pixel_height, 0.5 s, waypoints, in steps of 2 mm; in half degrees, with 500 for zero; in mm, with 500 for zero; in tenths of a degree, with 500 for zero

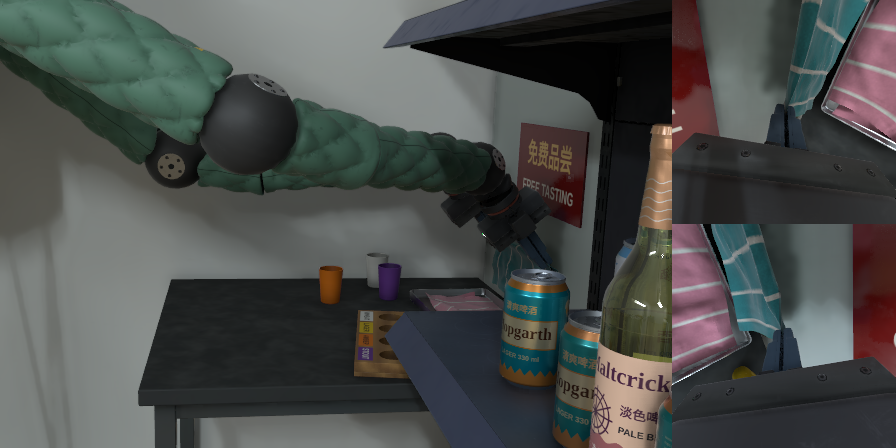R 366 291 1326, 62 76 20, 76 -64 9, 2. L 331 288 1535, 62 76 19, -76 65 -9, 2. Base. Camera 1228, 0 18 98, 100 -3 0

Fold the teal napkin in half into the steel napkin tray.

R511278452500500500498 L470250453500499504503 B500500500
